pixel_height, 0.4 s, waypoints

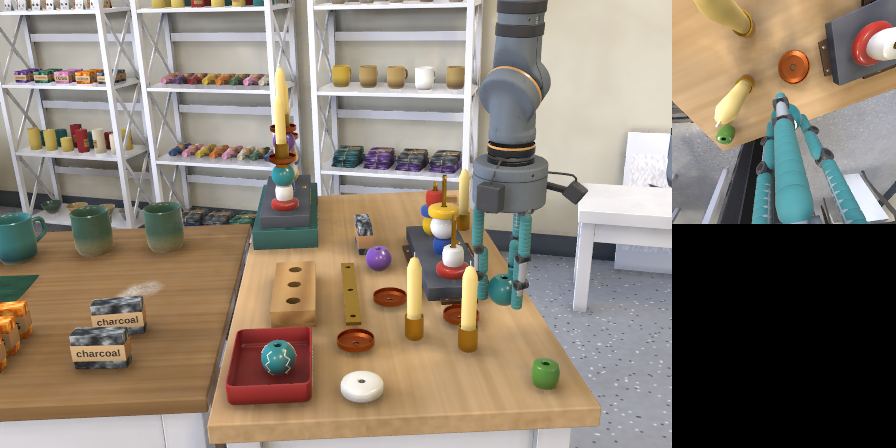R 232 451 912, 1 100 1, -39 0 92, 46. Base. Camera 519, -1 35 94, 100 3 0

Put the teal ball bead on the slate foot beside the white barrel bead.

R464200167499486500499 B500500500
